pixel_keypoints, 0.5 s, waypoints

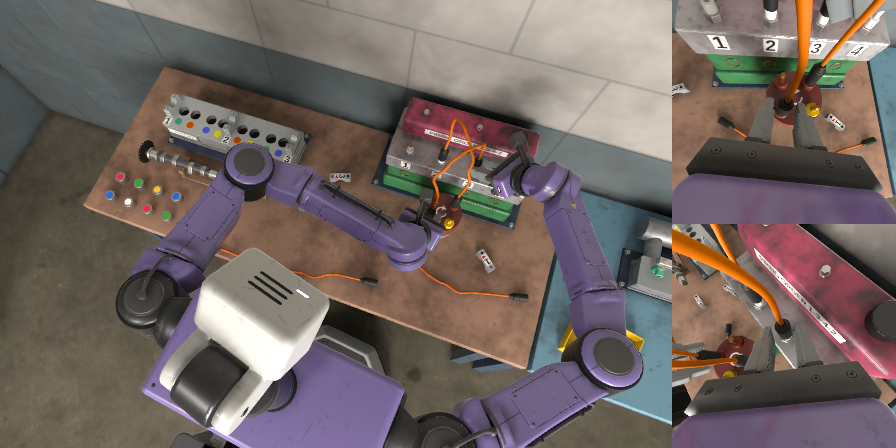R 336 -132 1062, -41 -28 87, 78 -60 17, 29. L 218 -20 1072, 39 -31 87, 85 47 -22, 29. Base. Camera 1206, -5 -33 -94

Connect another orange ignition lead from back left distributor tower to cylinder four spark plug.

R708446435666461456679437453 L568531453581525471569499461 B500500500
